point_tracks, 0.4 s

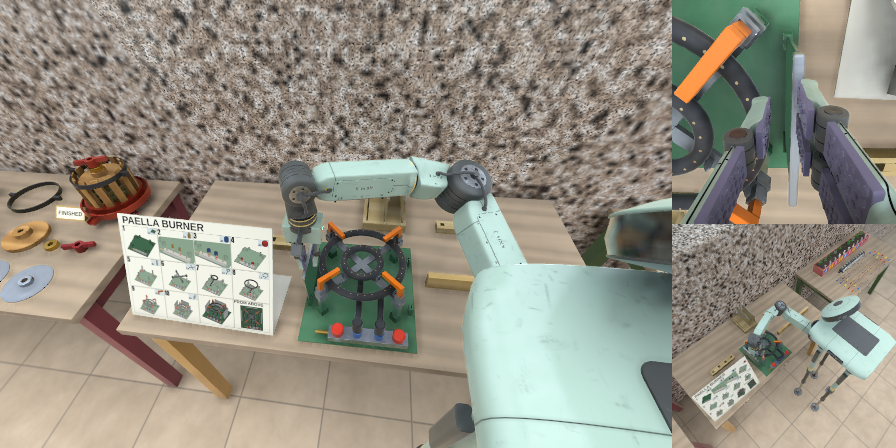R -69 90 763, 3 69 73, -99 -7 10, 19. Base. Camera 785, -3 -70 -72
0: (302.9, 226.3, 0.676)
1: (315.4, 258.9, 0.761)
2: (300.3, 257.7, 0.765)
base: (0.000, 0.000, 0.000)

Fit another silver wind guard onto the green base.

0: (330.2, 200.7, 0.713)
1: (340.7, 235.0, 0.797)
2: (323.0, 233.6, 0.802)
